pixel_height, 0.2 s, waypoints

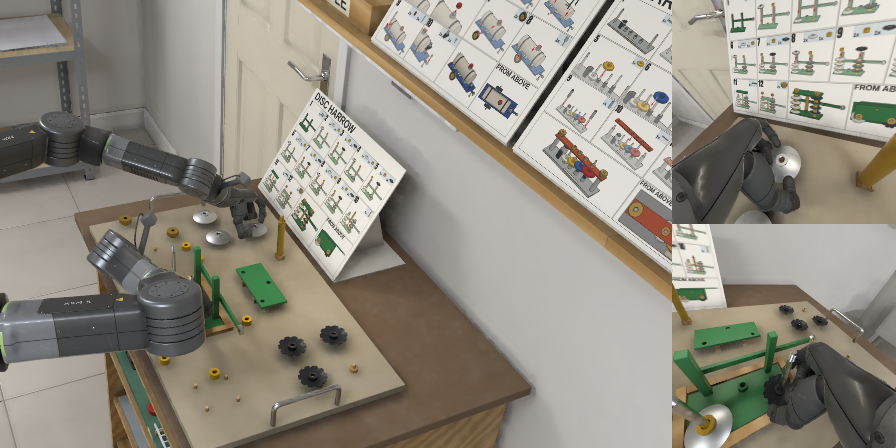R -187 1094 1258, 13 91 40, 95 -1 -30, 33, tips 15 13 124, 15 80 125, 6 44 74, -10 40 66, -22 39 59. L -83 1130 1594, 39 90 -16, -38 0 -93, 30, tips 16 -17 107, 16 -78 108, 6 -45 63, -10 -43 56, -22 -41 51. Base. Camera 1157, 5 56 82, 100 -9 0

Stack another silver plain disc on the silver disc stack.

R190305072500500500499t500500500i500500500m500500500r500500499l500500499 L256227036500500500485t500493498i500508498m500500500r500500500l501500500 B500500500
